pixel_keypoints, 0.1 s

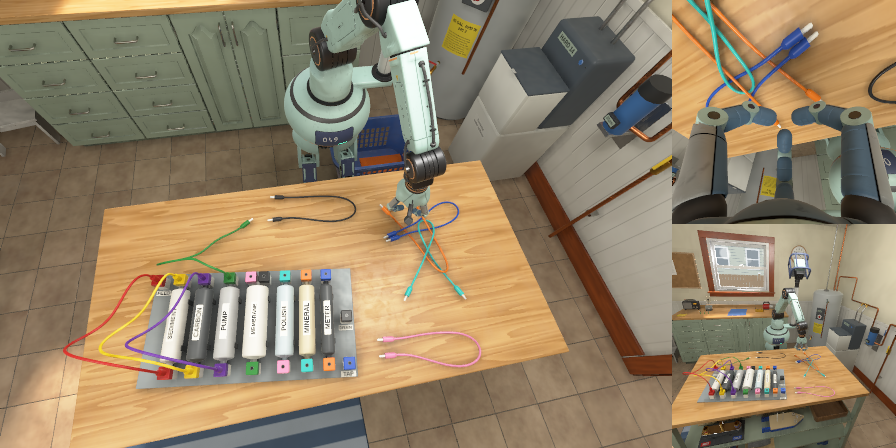R 215 -53 962, 5 34 94, -72 -64 26, 20, tips 0 -18 132, 16 9 133, -15 10 132. Base. Camera 937, 4 -44 -90

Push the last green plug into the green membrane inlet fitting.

R577447500575480499563466501t500499501i501500500m500500500 B500495500
